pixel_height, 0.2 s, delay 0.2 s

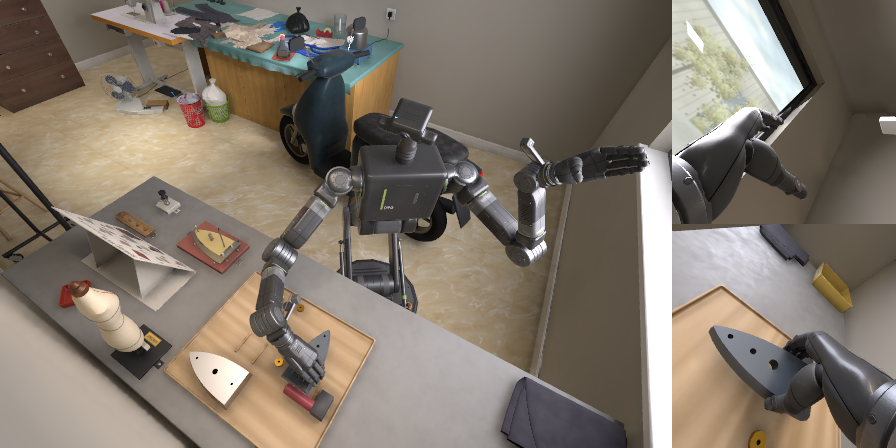R -56 1013 358, 0 100 0, 86 0 -51, 80, tips 16 3 124, 21 96 125, 4 98 125, -12 99 122, -28 104 102. L 599 425 572, -24 -44 -86, -81 59 -7, 96, tips 15 12 123, 21 -106 124, 4 -106 125, -13 -107 122, -28 -104 102. Base. Camera 1088, 2 74 67, 100 -3 0

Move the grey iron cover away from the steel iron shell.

R313355068501462500485t500531497i499483501m500490500r500495501l500500500 L606165663 B500500500
